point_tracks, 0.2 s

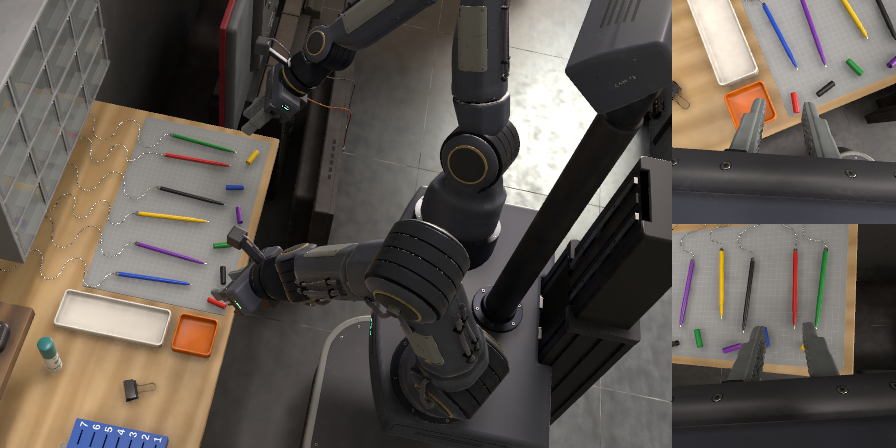R -160 -193 1560, -67 49 55, 1 -75 67, 34. L -177 100 1371, -59 13 80, 58 -62 53, 34. Camera 1373, 12 -52 -84
0: (290.7, 82.0, 1.493)
1: (248.1, 129.2, 1.542)
2: (250.2, 110.1, 1.578)
10: (265.1, 278.2, 1.276)
11: (237.2, 273.5, 1.386)
12: (216.1, 295.1, 1.357)

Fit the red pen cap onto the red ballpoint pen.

0: (270.8, 99.4, 1.506)
1: (230.4, 141.8, 1.567)
2: (234.5, 120.7, 1.598)
10: (274.7, 275.4, 1.310)
11: (243.7, 274.9, 1.417)
12: (227.0, 298.8, 1.388)
